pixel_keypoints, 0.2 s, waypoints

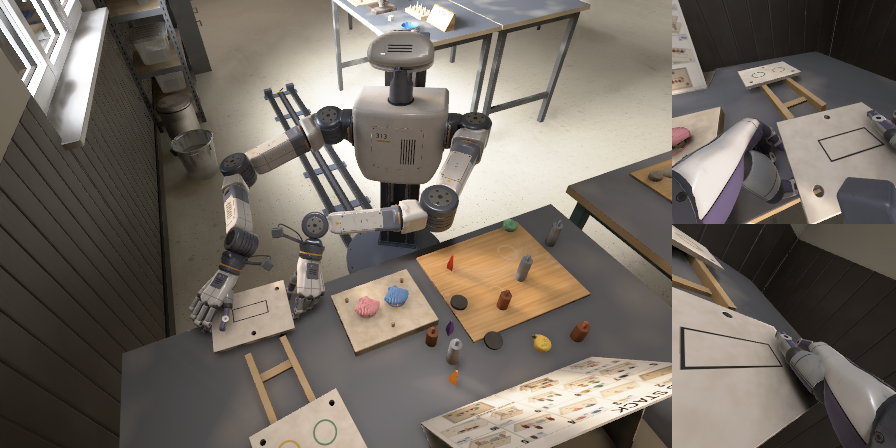R -307 264 1031, -10 91 40, -44 32 -84, 0, tips 64 96 80, 23 81 105, 4 84 111, -14 79 106, -32 68 91. L -117 215 1017, -43 75 51, -30 -65 70, 28, tips 16 -17 124, 15 -77 125, 6 -43 74, -10 -40 66, -21 -39 60. Base. Camera 878, -8 -70 -71

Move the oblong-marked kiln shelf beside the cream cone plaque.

R384589500388644499383650499t500501500i501495498m501499501r500500500l500501500 L473574501453612498457630504t509499500i500500500m500500500r500500500l500500500 B500500500
